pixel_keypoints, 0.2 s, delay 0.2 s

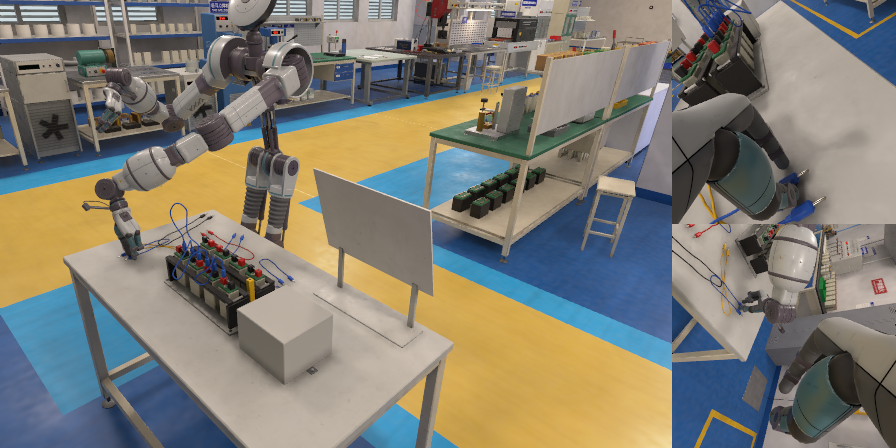R -1000 -409 1977, -56 83 0, 57 38 -73, 8, tips 21 38 153, 23 79 155, 9 54 93. L -771 111 1754, -2 90 43, -78 -27 56, 9, tips 21 -37 153, 23 -79 155, 8 -54 93. Base. Camera 920, 3 -90 -44

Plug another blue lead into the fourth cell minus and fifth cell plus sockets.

R281320500265355498266356502t500500500i500501500m500500500 L291501501295542499297545503t500499500i499500500m500500500 B500500500
